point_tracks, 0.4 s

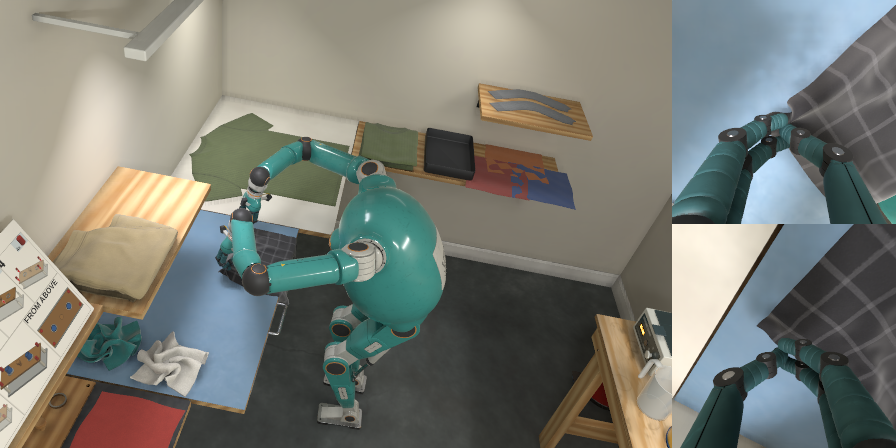R -352 -8 2257, -32 70 64, 56 68 -46, 0, tips 0 -4 144, 12 2 146, -12 2 146. L -388 147 2063, -33 70 63, 76 -20 61, 0, tips 0 4 144, 12 -4 147, -12 4 143. Base. Camera 2351, 13 -75 -64
0: (251.5, 198.5, 2.181)
1: (243.1, 219.2, 2.262)
2: (245.6, 222.7, 2.253)
3: (0.000, -0.004, 0.144)
4: (0.012, 0.002, 0.146)
5: (-0.012, 0.002, 0.146)
10: (233.0, 241.5, 1.987)
11: (228.2, 263.8, 2.069)
12: (223.3, 265.2, 2.057)
13: (0.000, 0.004, 0.144)
14: (0.012, -0.004, 0.147)
15: (-0.012, 0.004, 0.143)
base: (0.000, 0.000, 0.000)

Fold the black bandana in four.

0: (251.1, 198.6, 2.182)
1: (243.0, 219.0, 2.266)
2: (246.6, 223.8, 2.252)
3: (0.000, -0.018, 0.145)
4: (0.012, 0.015, 0.147)
5: (-0.012, 0.015, 0.147)
10: (233.0, 241.6, 1.987)
11: (228.2, 263.9, 2.069)
12: (223.3, 265.3, 2.057)
13: (0.000, -0.016, 0.132)
14: (0.012, 0.015, 0.136)
15: (-0.012, 0.013, 0.137)
